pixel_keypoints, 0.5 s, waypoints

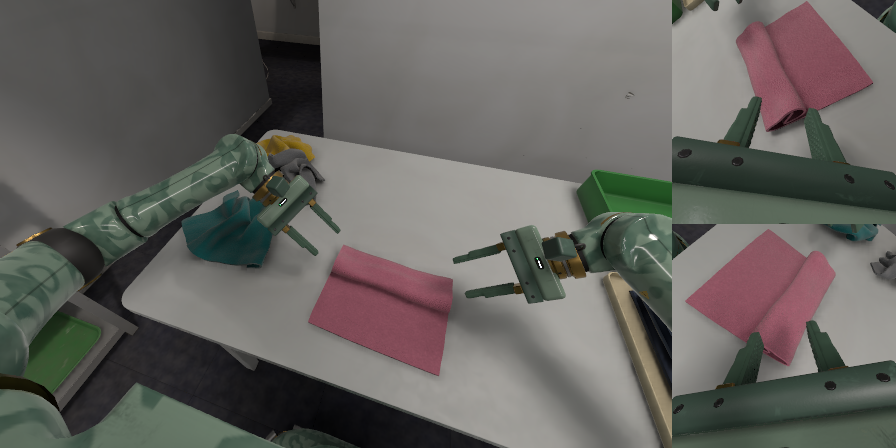R 232 92 467, -76 33 55, -27 -94 19, 50. L -25 29 520, 69 68 25, -70 71 3, 51. Base. Head 18 50. Camera 514, 0 -64 -77

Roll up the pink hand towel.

R708573534630616501622556529 L437473536476550497496507534 E500500
